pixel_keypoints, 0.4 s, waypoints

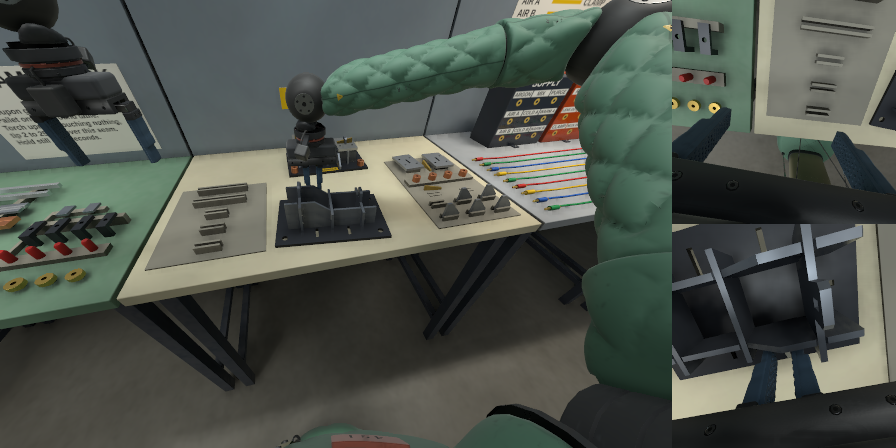R -58 -98 591, 0 74 67, -99 8 -9, 17. L -386 -120 394, 0 74 67, 99 -7 8, 110. Camera 389, 0 -74 -67

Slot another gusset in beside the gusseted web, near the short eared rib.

R500338408507418415492416427 L225277498
